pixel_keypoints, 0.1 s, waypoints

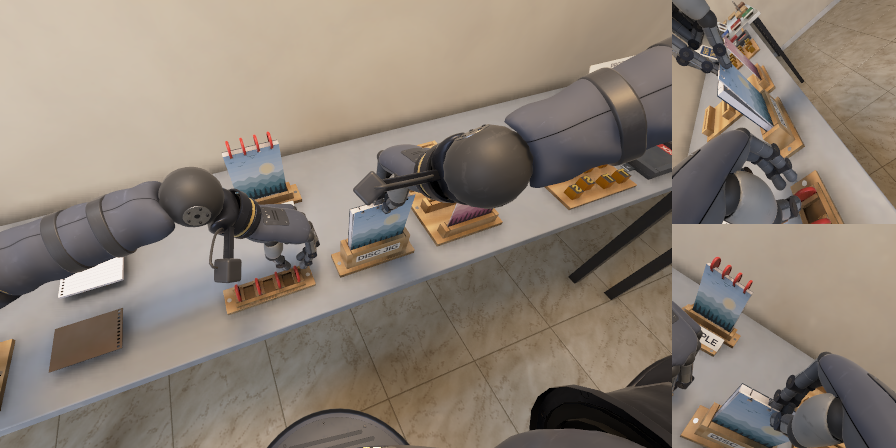R 78 -33 504, -7 52 85, -27 -83 49, 0, tips 15 41 125, 24 52 126, 6 54 125, -10 42 56, -22 42 51. L -73 66 565, 0 60 80, -93 28 -22, 13, tips 15 -32 125, 24 -60 125, 6 -60 125, -10 -40 66, -21 -40 59. Base. Camera 555, 0 -60 -80

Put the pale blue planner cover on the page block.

R568383503552477499545458504t500501500i500500499m500500500r499500500l501499501 L450493503451559504466551502t500500500i500500501m500500500r500500501l500500500 B499500500
